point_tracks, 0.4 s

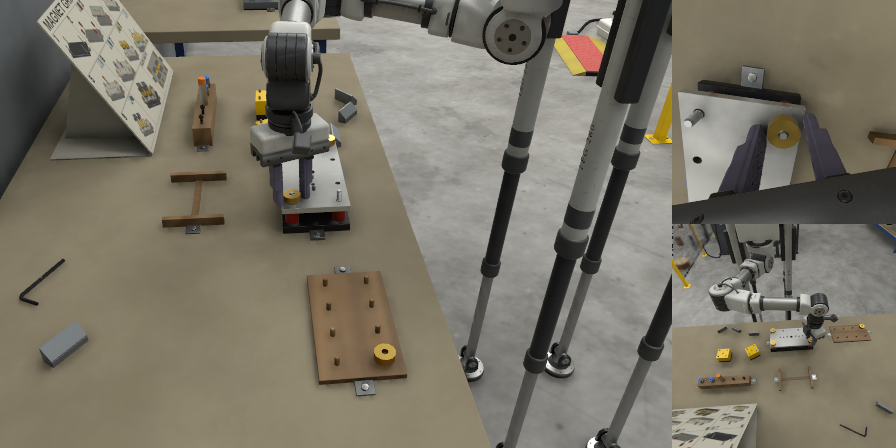R -71 -49 998, -2 81 58, -88 26 -39, 35. Base. Camera 608, 2 -81 -58
0: (288.7, 124.1, 0.928)
1: (306.1, 188.2, 1.009)
2: (274.6, 196.6, 0.987)
base: (0.000, 0.000, 0.000)

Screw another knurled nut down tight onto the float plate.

0: (288.7, 123.9, 0.927)
1: (294.4, 189.4, 1.004)
2: (287.0, 195.0, 0.990)
